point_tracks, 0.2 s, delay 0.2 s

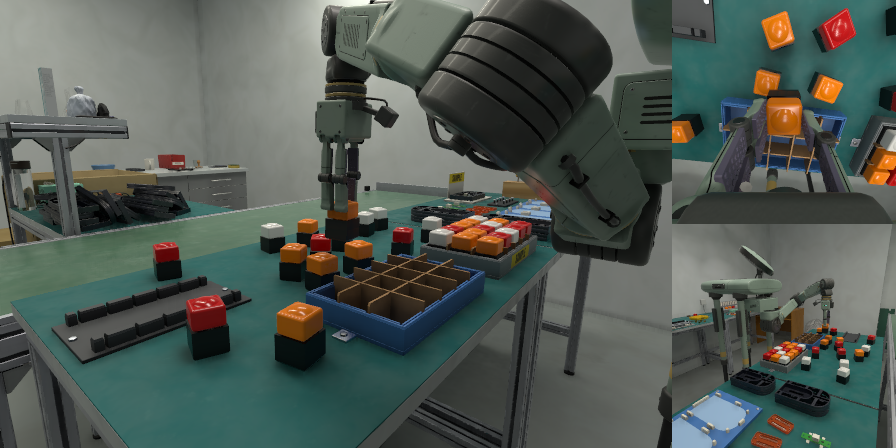R 11 -43 619, -2 97 22, 54 -18 82, 38. Base. Camera 241, 0 -98 -21
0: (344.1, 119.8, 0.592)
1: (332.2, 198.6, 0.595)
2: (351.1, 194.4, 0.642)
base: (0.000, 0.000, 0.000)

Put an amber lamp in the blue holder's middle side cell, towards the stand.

0: (378.1, 138.9, 0.564)
1: (366.4, 220.8, 0.573)
2: (384.4, 215.8, 0.609)
